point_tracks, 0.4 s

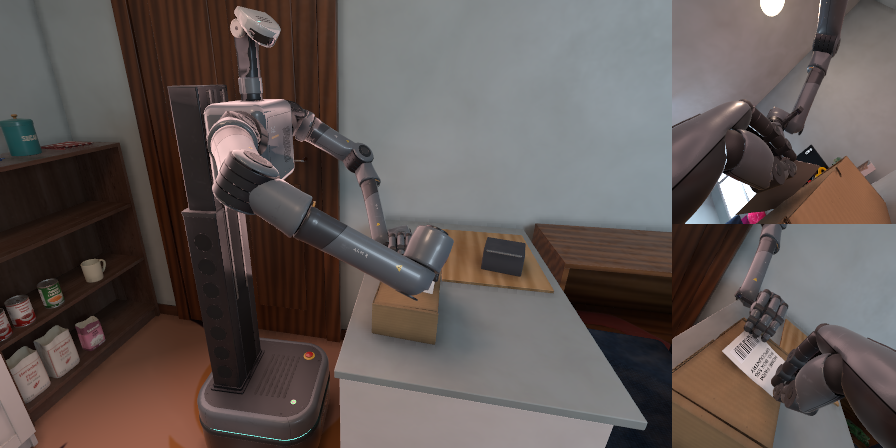R 206 129 854, 13 78 61, 25 -62 74, 0, tips 16 41 123, 24 52 125, 6 51 125, -13 51 121. L 167 109 981, -10 71 -69, 12 70 70, 0, tips 17 -40 123, 24 -53 124, 6 -52 124, -13 -50 121. Base. Camera 597, -1 -93 -37
0: (422.2, 238.9, 0.782)
1: (421.1, 280.0, 0.847)
2: (421.7, 273.9, 0.862)
3: (0.016, 0.041, 0.123)
4: (0.024, 0.052, 0.125)
5: (0.006, 0.051, 0.125)
6: (-0.013, 0.051, 0.121)
10: (395.2, 230.8, 1.064)
11: (395.8, 264.9, 0.988)
12: (395.8, 260.4, 0.974)
13: (0.017, -0.040, 0.123)
14: (0.024, -0.053, 0.124)
15: (0.006, -0.052, 0.124)
16: (-0.013, -0.050, 0.121)
base: (0.000, 0.000, 0.000)

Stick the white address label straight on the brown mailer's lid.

0: (431.3, 230.1, 0.855)
1: (420.0, 268.6, 0.920)
2: (420.9, 263.5, 0.935)
3: (0.017, 0.043, 0.122)
4: (0.024, 0.049, 0.124)
5: (0.006, 0.049, 0.125)
6: (-0.013, 0.052, 0.120)
10: (395.2, 230.9, 1.066)
11: (395.7, 265.0, 0.990)
12: (395.8, 260.4, 0.976)
13: (0.018, -0.050, 0.120)
14: (0.023, -0.045, 0.121)
15: (0.006, -0.050, 0.123)
16: (-0.013, -0.048, 0.120)
